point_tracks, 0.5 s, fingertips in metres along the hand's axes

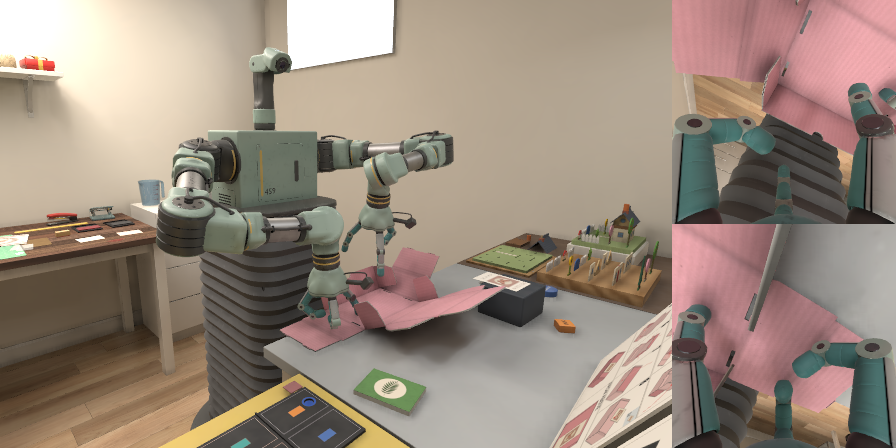R -12 235 911, 5 96 27, -73 22 -65, 69, tips 0 -91 142, 16 9 109, -17 9 108. L 101 82 1081, -4 89 46, 15 46 -88, 107, tips 0 84 146, 17 -9 108, -71 -41 146. Base. Camera 1236, 1 -97 -22
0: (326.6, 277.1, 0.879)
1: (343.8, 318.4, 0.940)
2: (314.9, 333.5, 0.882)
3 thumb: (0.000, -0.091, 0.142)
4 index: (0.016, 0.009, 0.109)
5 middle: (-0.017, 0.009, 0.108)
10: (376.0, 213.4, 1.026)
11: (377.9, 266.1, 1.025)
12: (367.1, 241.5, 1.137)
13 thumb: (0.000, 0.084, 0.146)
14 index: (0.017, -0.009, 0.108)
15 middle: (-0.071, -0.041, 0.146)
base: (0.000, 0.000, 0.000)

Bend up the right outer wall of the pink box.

0: (328.4, 276.5, 0.882)
1: (340.9, 320.6, 0.934)
2: (316.6, 331.4, 0.886)
3 thumb: (0.000, -0.082, 0.147)
4 index: (0.016, 0.009, 0.108)
10: (370.5, 247.8, 1.022)
11: (373.8, 300.7, 1.022)
12: (358.2, 273.0, 1.130)
13 thumb: (0.000, 0.085, 0.146)
15 middle: (-0.070, -0.040, 0.147)
